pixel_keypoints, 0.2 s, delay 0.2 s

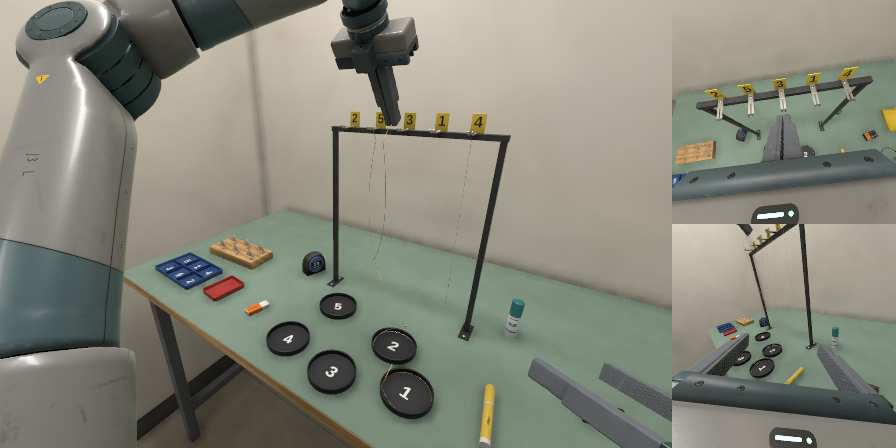R 303 187 376, -31 -19 93, 92 20 35, 128. L 110 -208 592, 36 55 76, 82 21 -54, 2. Head 38 22. Camera 517, 0 -93 -38

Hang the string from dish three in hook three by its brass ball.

R873854500701720500776725500 L546256535564341533557340527
